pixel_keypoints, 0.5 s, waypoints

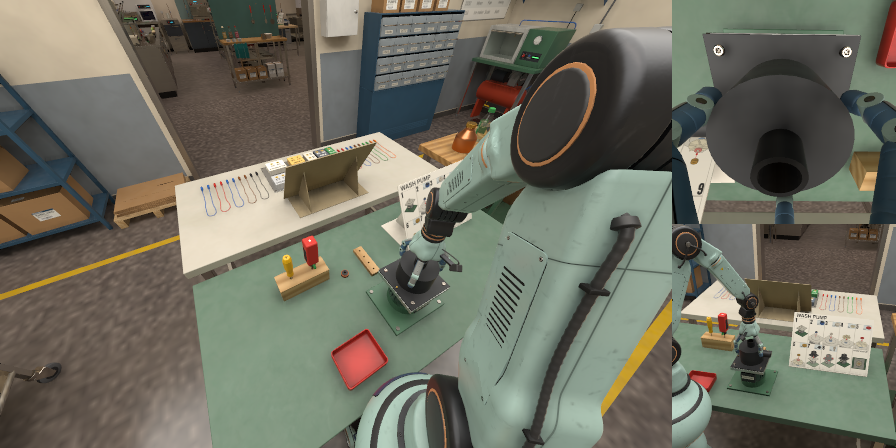R 249 133 682, 0 70 72, -100 0 0, 113, tips 0 -67 147, 54 31 147, -55 33 147. Base. Camera 790, 0 -69 -72

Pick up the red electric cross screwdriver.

R591525498605562498555562498t500494499i511506500m491504500
